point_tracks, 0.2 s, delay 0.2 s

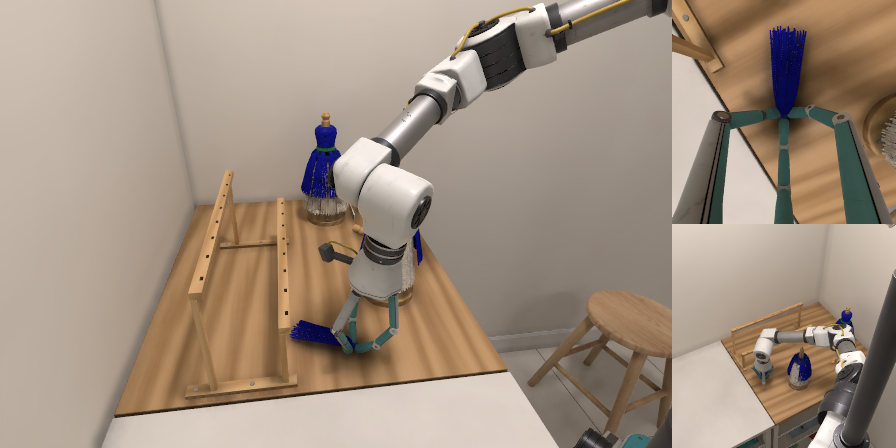R 31 209 657, -17 83 54, 75 -24 62, 7, tips 0 -11 199, 9 6 199, -7 4 198. Base. Camera 518, 1 -87 -49
0: (368.4, 293.6, 0.592)
1: (347.4, 347.5, 0.648)
2: (358.6, 340.5, 0.665)
3: (0.000, -0.011, 0.199)
4: (0.009, 0.006, 0.199)
5: (-0.007, 0.004, 0.198)
base: (0.000, 0.000, 0.000)

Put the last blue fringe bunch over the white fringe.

0: (372.5, 279.9, 0.577)
1: (352.1, 335.4, 0.635)
2: (360.5, 330.4, 0.648)
3: (0.000, -0.006, 0.196)
4: (0.002, -0.001, 0.196)
5: (-0.002, 0.002, 0.196)
